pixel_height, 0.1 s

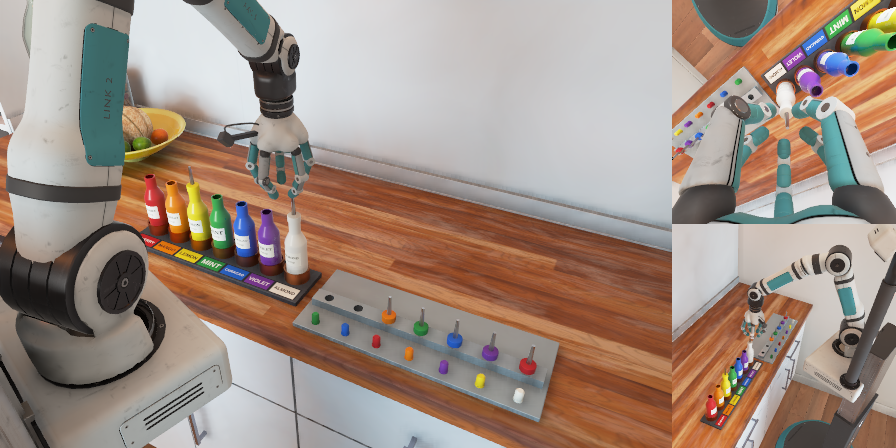R -108 521 892, -1 100 0, 47 0 88, 41, tips 0 -28 147, 27 -9 146, 17 23 146, -17 23 147, -27 -9 147. Base. Camera 774, -1 57 82, 100 1 0

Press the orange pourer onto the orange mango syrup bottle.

R304198240500500499501t500500500i501499500m500500500r500500500l500500500 B500500500
